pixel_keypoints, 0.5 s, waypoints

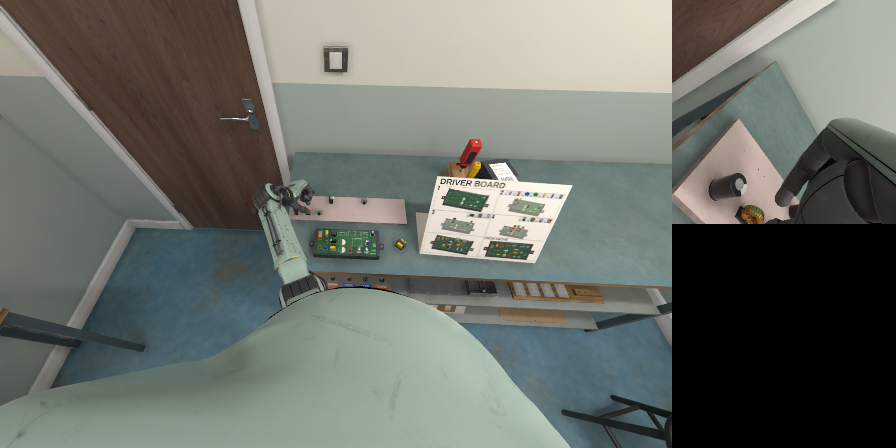R -115 -72 1033, 43 48 77, 8 -87 49, 6, tips 20 38 149, 21 74 150, 8 52 89, -13 48 79. Base. Camera 899, 0 -54 -84

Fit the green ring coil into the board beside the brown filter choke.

R454452523470482518471471523t500499500i500501500m500500500r500500500 B500500500
